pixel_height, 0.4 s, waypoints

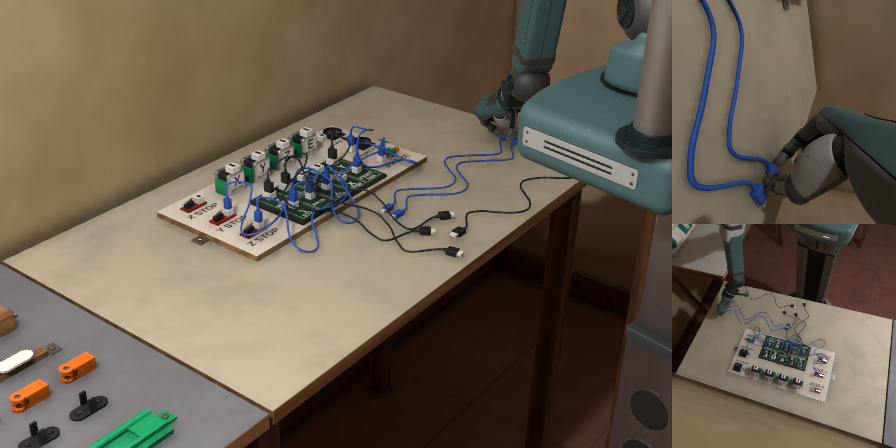R 345 850 1910, 39 80 45, -75 0 66, 5, tips 15 32 123, 16 60 125, 6 43 74. Base. Camera 867, 0 49 87, 100 1 0

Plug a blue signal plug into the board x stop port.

R502134011500500500506t500496501i499505501m500500501 B500500500
